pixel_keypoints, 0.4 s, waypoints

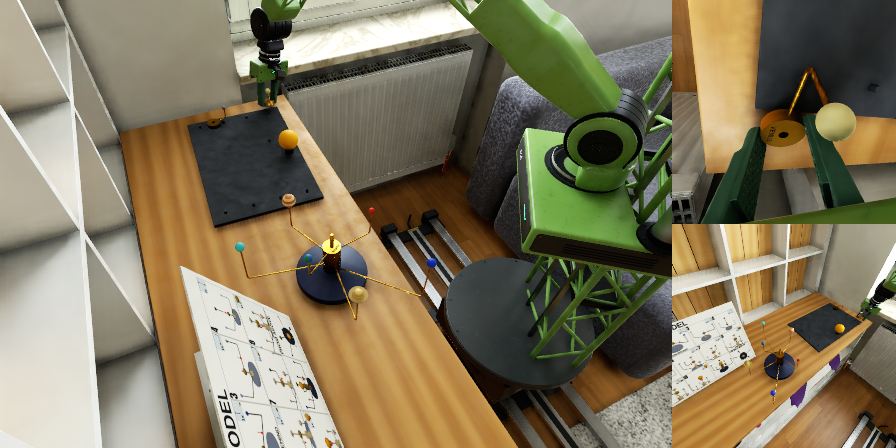R -217 -381 1357, -15 74 65, -70 39 -60, 37. Base. Camera 786, 1 -66 -75

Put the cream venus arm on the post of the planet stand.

R430231456434287458423293460 B500500500
